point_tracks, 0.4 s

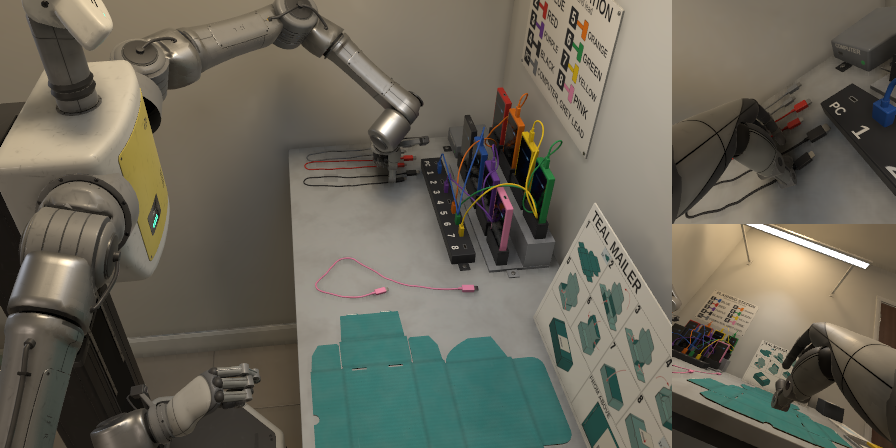R -139 277 1109, 83 6 55, 43 -70 -57, 9, tips 17 33 122, 18 68 124, 7 47 81, -11 44 71. L 144 -132 1712, 9 76 65, 10 64 -76, 10, tips 16 -31 123, 18 -69 124, 7 -47 80, -11 -43 71. Base. Camera 1025, -4 -76 -65
0: (186.6, 390.4, 1.043)
1: (250.7, 389.3, 1.118)
2: (256.7, 380.0, 1.101)
3: (0.017, 0.033, 0.122)
4: (0.018, 0.068, 0.124)
5: (0.007, 0.047, 0.081)
6: (-0.011, 0.044, 0.071)
10: (387.8, 134.8, 1.635)
11: (390.6, 176.4, 1.701)
12: (388.7, 169.8, 1.724)
13: (0.016, -0.031, 0.123)
14: (0.018, -0.069, 0.124)
15: (0.007, -0.047, 0.080)
16: (-0.011, -0.043, 0.071)
base: (0.000, 0.000, 0.000)

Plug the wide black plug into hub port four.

0: (186.7, 390.3, 1.043)
1: (250.7, 389.3, 1.118)
2: (256.8, 379.9, 1.101)
10: (386.2, 130.3, 1.626)
11: (393.9, 171.2, 1.692)
12: (392.1, 165.0, 1.714)
13: (0.016, -0.033, 0.122)
14: (0.018, -0.069, 0.123)
16: (-0.011, -0.044, 0.070)
